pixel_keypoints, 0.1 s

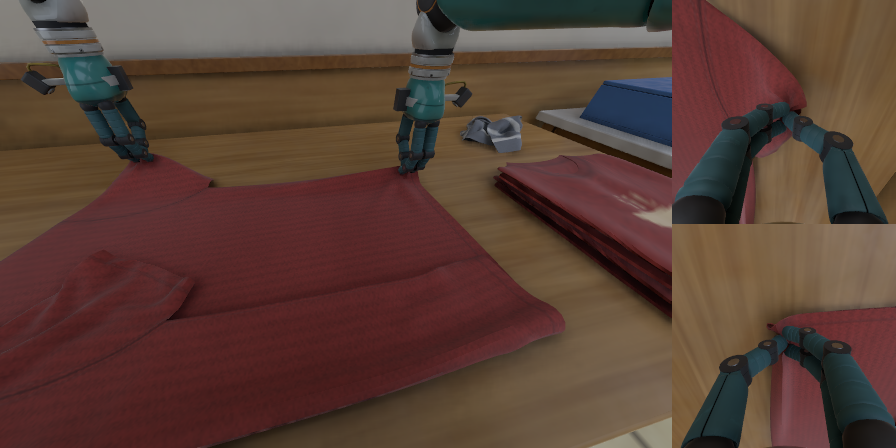R 140 -118 446, 0 74 67, 23 65 -72, 0, tips 0 -4 146, 12 6 147, -12 7 146. L -364 -132 420, 1 75 66, -21 -65 73, 0, tips 0 7 146, 12 -2 146, -12 -4 147. Base. Head 0 42. Camera 1051, 0 -74 -67

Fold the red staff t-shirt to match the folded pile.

R586306494568405495573412494t500528481i500479489m500479489 L255272481304386485299392484t500472482i500521488m500523487 B500500500
